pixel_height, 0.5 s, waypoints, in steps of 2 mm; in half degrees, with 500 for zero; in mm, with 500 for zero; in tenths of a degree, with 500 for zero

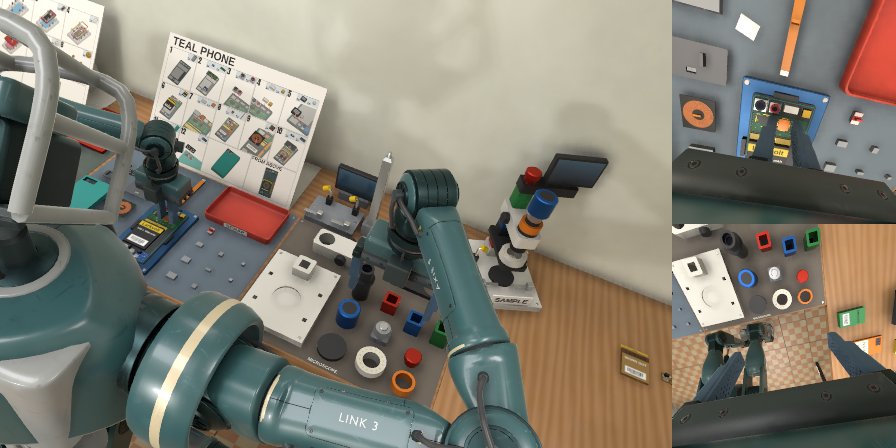R 170 623 475, 0 100 0, 92 0 -40, 110. L -258 863 828, 0 100 0, 91 0 -41, 20. Base. Camera 1675, 10 71 70, 99 -14 0

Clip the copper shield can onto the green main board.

R390294526 L166211410500500500497 B500500500
